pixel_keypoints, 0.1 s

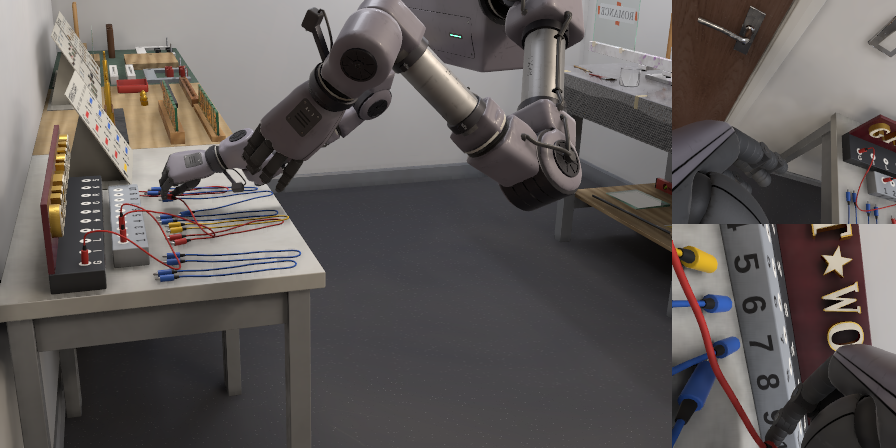R -395 -72 2014, -54 49 68, -80 -5 -59, 0, tips 13 35 125, 21 58 126, 5 44 67, -11 41 60, -27 39 54. L -71 -124 1178, -9 13 99, 76 -64 15, 96, tips 15 12 123, 26 -105 124, 5 -106 125, -16 -106 122, -40 -102 103. Base. Camera 648, 0 -94 -34

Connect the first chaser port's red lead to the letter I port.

R355413499336453498331453500t502507498i499494498m500501500r500500500l500500500 L451331500m500500500 B500500500
